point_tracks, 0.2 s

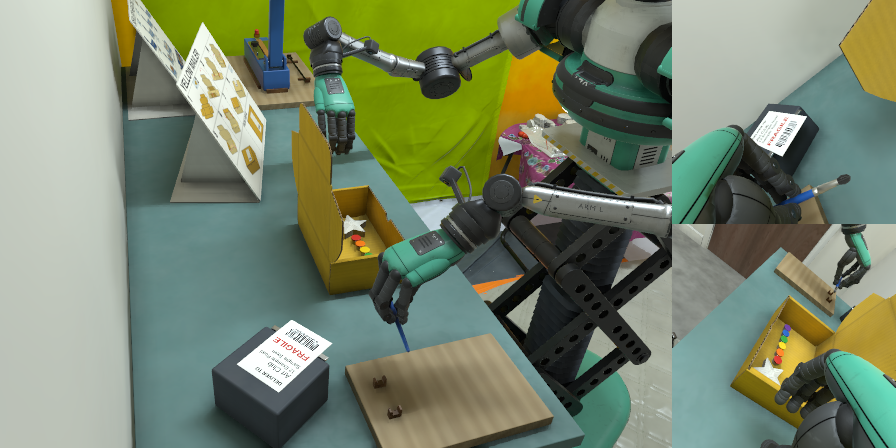R 9 -169 1231, -3 83 56, 27 55 -79, 34, tips 15 22 124, 21 71 125, 4 72 126, -12 72 122, -27 74 109. L 80 117 858, -21 84 51, 93 1 37, 3, tips 14 -35 125, 21 -51 126, 4 -54 126, -13 -58 121, -28 -49 109. Base. Camera 689, 4 -83 -56
0: (341.8, 86.6, 1.164)
1: (335.9, 136.2, 1.253)
2: (343.2, 147.6, 1.210)
3: (0.015, 0.022, 0.124)
4: (0.021, 0.071, 0.125)
5: (0.004, 0.072, 0.126)
6: (-0.012, 0.072, 0.122)
7: (-0.027, 0.074, 0.109)
10: (413.0, 235.1, 0.798)
11: (397.1, 303.2, 0.863)
12: (383.1, 303.9, 0.854)
13: (0.014, -0.035, 0.125)
14: (0.021, -0.051, 0.126)
15: (0.004, -0.054, 0.126)
16: (-0.013, -0.058, 0.121)
17: (-0.028, -0.049, 0.109)
base: (0.000, 0.000, 0.000)

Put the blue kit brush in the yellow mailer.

0: (341.7, 86.7, 1.163)
1: (335.8, 136.3, 1.252)
2: (343.1, 147.8, 1.209)
4: (0.021, 0.072, 0.125)
10: (407.1, 211.1, 0.838)
11: (391.8, 277.8, 0.902)
12: (380.0, 278.3, 0.895)
13: (0.018, -0.052, 0.119)
14: (0.020, -0.044, 0.122)
15: (0.004, -0.050, 0.123)
